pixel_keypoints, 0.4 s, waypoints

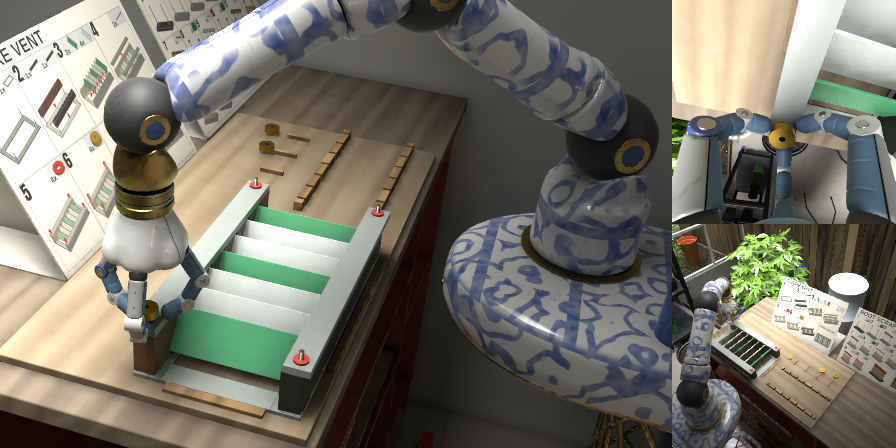R -210 109 1006, -9 85 51, 85 34 -41, 31, tips 0 -24 133, 20 12 133, -20 12 133. Camera 707, 9 -85 -51

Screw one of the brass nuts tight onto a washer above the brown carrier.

R310507500287646484338641517t500500499i500500500m500500500
